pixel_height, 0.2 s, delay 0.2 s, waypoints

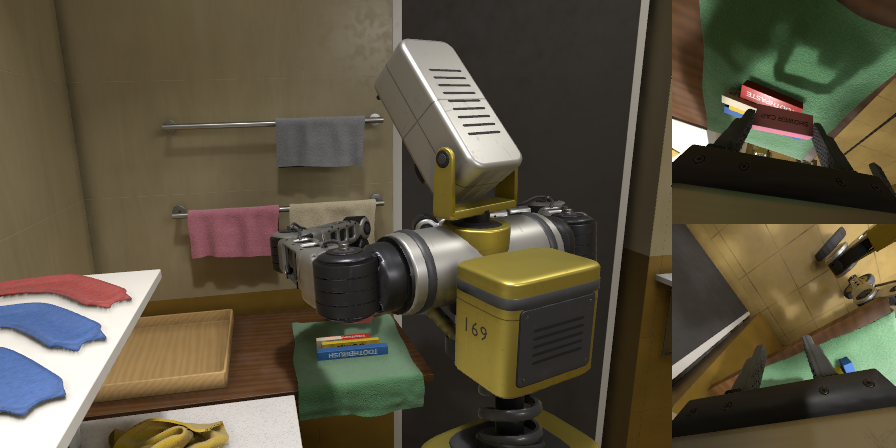R 212 489 1149, 0 100 -1, -14 -1 -99, 51. L 38 485 1119, -2 96 -26, 96 9 27, 78. Base. Camera 571, -1 23 97, 100 3 0

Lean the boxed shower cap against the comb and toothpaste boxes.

R423305081500500500500 L362314081477510488495 B500500500
